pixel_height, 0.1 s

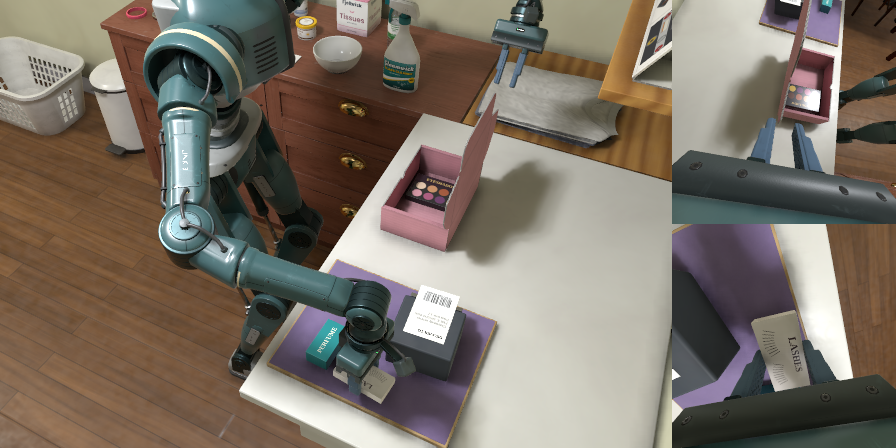R 37 970 545, -1 100 -1, -56 -1 -83, 49. L 366 772 1161, -27 80 -53, -89 0 45, 24. Base. Camera 1027, -1 73 69, 100 1 0

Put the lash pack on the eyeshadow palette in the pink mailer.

R364356107501495499497 L505079255 B500500500
